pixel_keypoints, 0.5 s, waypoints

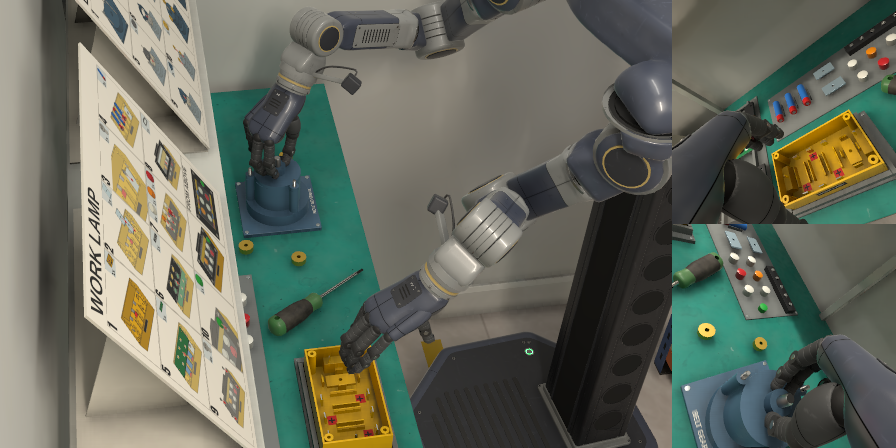R -99 -100 1897, -2 71 70, -65 52 -55, 20, tips 15 28 124, 24 62 125, 7 63 125, -10 40 64, -21 39 58. L 72 167 1552, -3 71 70, 96 -17 21, 96, tips 15 12 123, 21 -106 124, 4 -106 125, -13 -107 122, -28 -104 102. Base. Camera 2146, 3 -71 -70

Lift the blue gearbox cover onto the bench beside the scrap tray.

R440300484446379483436390487t501515496i499493498m499491497r500500494l501501495 L556591500590666500511689500 B500500500
